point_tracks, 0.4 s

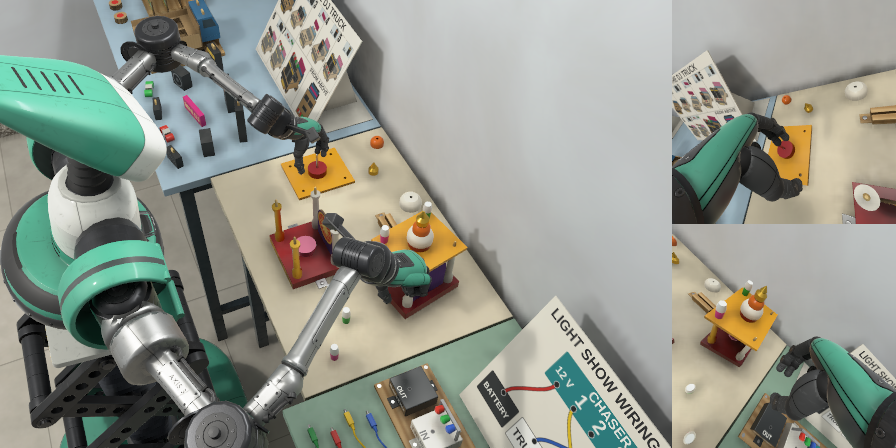R 113 122 1254, 0 64 77, 83 -42 36, 31, tips 15 23 124, 23 70 126, 6 70 125, -10 40 66, -21 39 60. L -57 -148 1586, 6 68 73, -57 62 -54, 58, tips 15 -10 125, 24 -83 126, 6 -83 125, -10 -40 66, -21 -39 60. Base. Camera 1265, 0 -64 -77
0: (402.3, 249.8, 1.162)
1: (385.7, 296.7, 1.245)
2: (408.4, 283.8, 1.263)
3: (0.015, 0.023, 0.124)
4: (0.023, 0.070, 0.126)
5: (0.006, 0.070, 0.125)
6: (-0.010, 0.040, 0.066)
7: (-0.021, 0.039, 0.060)
10: (305.2, 116.9, 1.499)
11: (299.8, 168.3, 1.565)
12: (320.0, 148.7, 1.607)
13: (0.015, -0.010, 0.125)
14: (0.024, -0.083, 0.126)
15: (0.006, -0.083, 0.125)
16: (-0.010, -0.040, 0.066)
17: (-0.021, -0.039, 0.060)
base: (0.000, 0.000, 0.000)

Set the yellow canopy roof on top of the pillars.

0: (402.3, 249.9, 1.162)
1: (385.7, 296.8, 1.245)
2: (408.4, 283.9, 1.263)
3: (0.015, 0.024, 0.124)
7: (-0.021, 0.039, 0.059)
10: (313.2, 106.4, 1.567)
11: (306.9, 155.3, 1.637)
12: (322.8, 135.2, 1.681)
13: (0.015, -0.009, 0.125)
15: (0.006, -0.084, 0.125)
16: (-0.010, -0.040, 0.065)
